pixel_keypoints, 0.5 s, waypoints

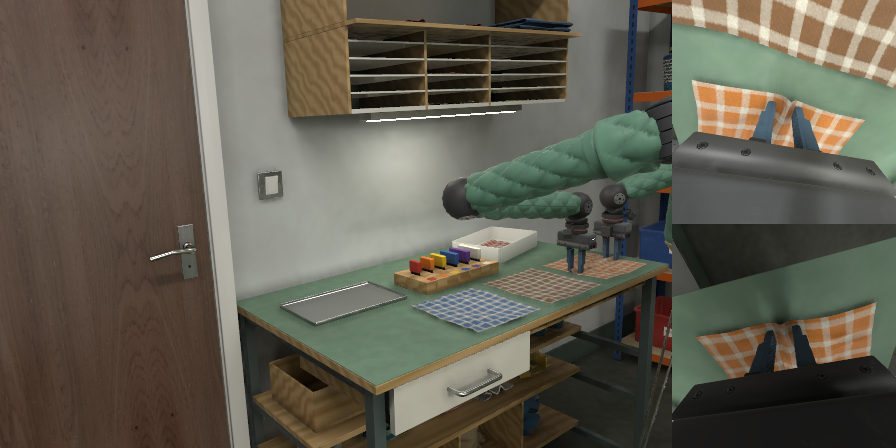R 957 112 1901, 6 98 20, 58 13 -81, 24. L 782 145 1783, 6 98 20, -58 -13 81, 24. Base. Camera 1346, -6 -98 -19

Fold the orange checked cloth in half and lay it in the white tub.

R773497500767546498776548503 L738512501732564498742568503 B500500500
